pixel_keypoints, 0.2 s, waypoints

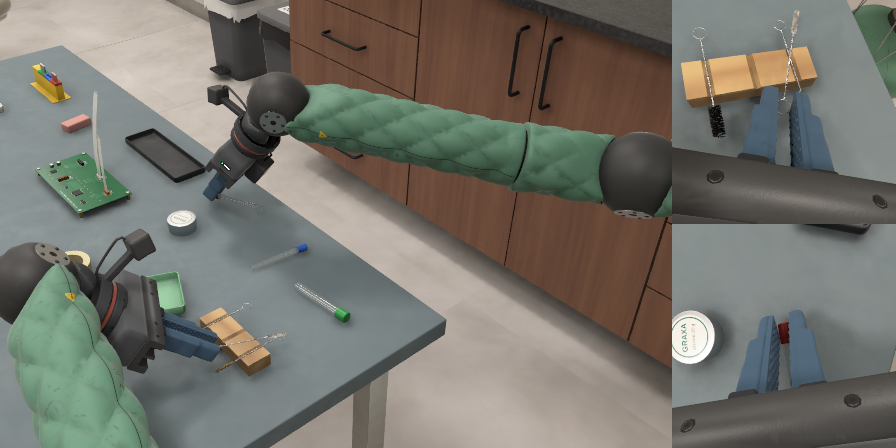R -189 -55 1179, -53 53 66, 41 -53 75, 10. L -153 142 887, 76 38 53, 28 56 -78, 11. Camera 666, 1 -82 -58

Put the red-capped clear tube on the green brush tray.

R413356488374433490382422487 L277606483373666489369643485
